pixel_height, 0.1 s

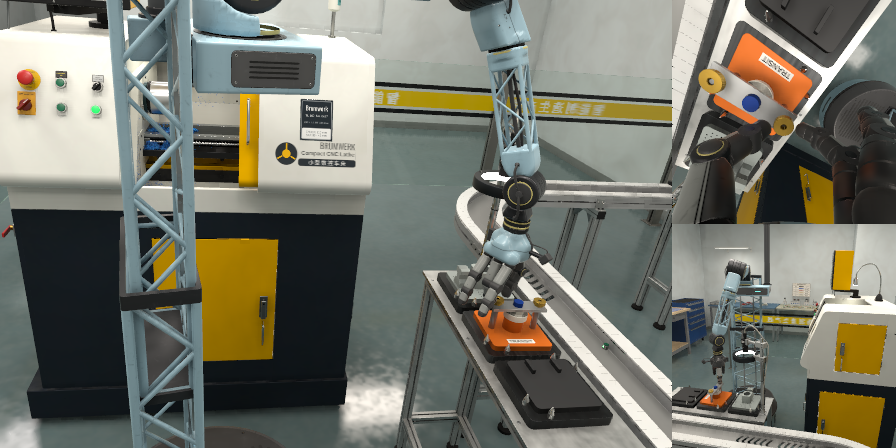R 469 680 1154, 1 100 0, -79 0 -61, 32, tips 0 -30 176, 30 103 173, 0 26 177, -30 103 172. Base. Camera 799, 4 42 91, 100 -9 0

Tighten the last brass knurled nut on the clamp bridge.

R498293116500445501502t500499500i500515490m500502501r500516489 B500500500
